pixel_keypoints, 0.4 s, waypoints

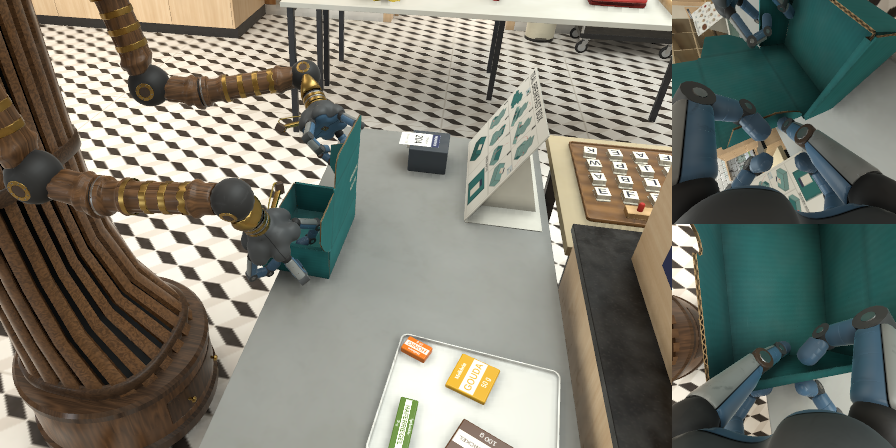R -94 83 1251, 35 45 82, 50 65 -58, 14, tips 0 0 179, 34 0 132, 0 34 132, -34 0 132. L 8 -146 1350, 32 88 -36, -72 47 51, 14, tips 0 0 179, 34 0 132, 0 -34 132, -34 0 132. Base. Camera 841, 0 -80 -60

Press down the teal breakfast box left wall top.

R435524506453545509463567503t500486507i500499500m500500500r500500500 L473375455496438464509420469t500500500i500500500m500500500r500499500 B500500500
